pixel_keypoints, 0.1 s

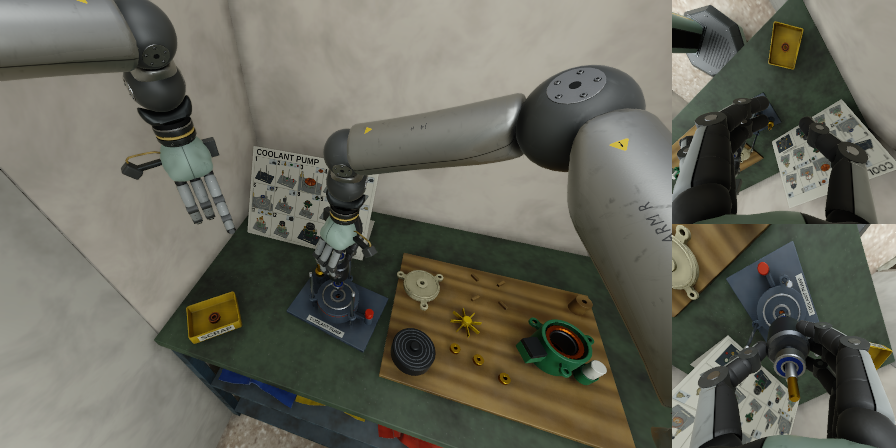R 10 89 705, -5 72 69, -75 43 -50, 43, tips 0 -27 144, 23 22 146, 0 34 147, -23 24 146. L -260 -38 594, 0 71 71, -51 -61 61, 35, tips 0 27 145, 23 -26 146, 0 -26 146, -23 -103 129. Base. Head -1 45. Camera 1620, 0 -70 -71

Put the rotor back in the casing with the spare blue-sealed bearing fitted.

R506507522511553514496568525t500534484i500484495m500473493r500482494 L348392498t500500500i500500500m500500500r500500500 B500500500
